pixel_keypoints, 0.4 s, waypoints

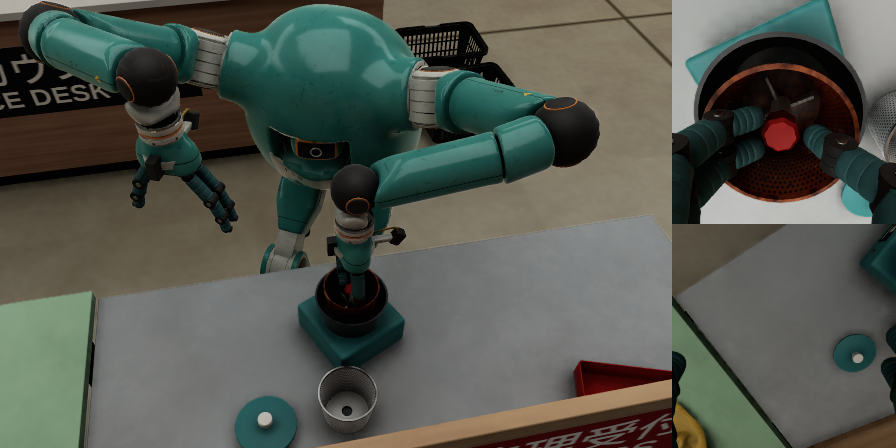R -231 -23 918, 0 67 74, 96 20 -18, 126, tips 0 -75 146, 12 74 147, -12 74 147. L 27 109 1037, 0 67 74, 17 73 -66, 25, tips 0 22 145, 12 -21 147, -12 -20 146. Base. Camera 1696, 0 -67 -74

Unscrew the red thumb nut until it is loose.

R331386500 L516524500505606502523580498t500501500i500500500m500499500 B500500500
